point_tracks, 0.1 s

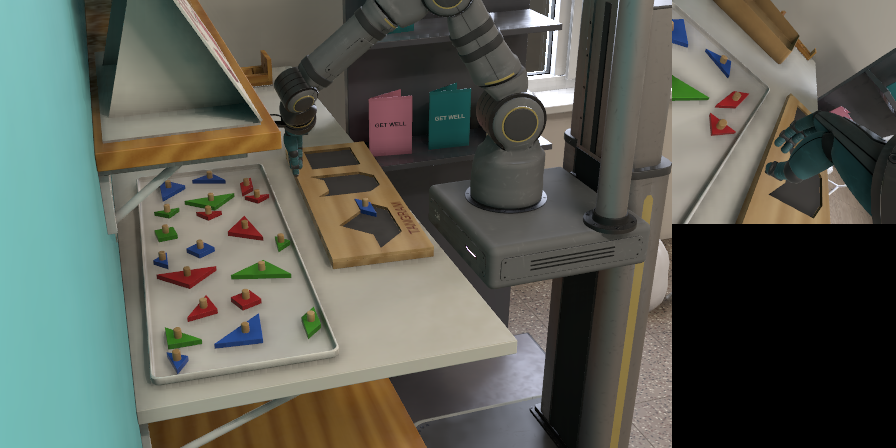R -79 -112 1723, 4 90 43, -2 -43 90, 23, tips 12 22 105, 20 57 105, 5 57 105. Base. Camera 736, -3 -90 -44
0: (291.3, 107.2, 1.671)
1: (294.6, 170.0, 1.703)
2: (295.0, 161.8, 1.742)
3: (0.012, 0.022, 0.105)
4: (0.020, 0.057, 0.105)
5: (0.005, 0.057, 0.105)
base: (0.000, 0.000, 0.000)

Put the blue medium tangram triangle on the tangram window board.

0: (248.8, 100.8, 1.717)
1: (254.8, 161.8, 1.750)
2: (251.0, 154.2, 1.788)
3: (0.013, 0.021, 0.105)
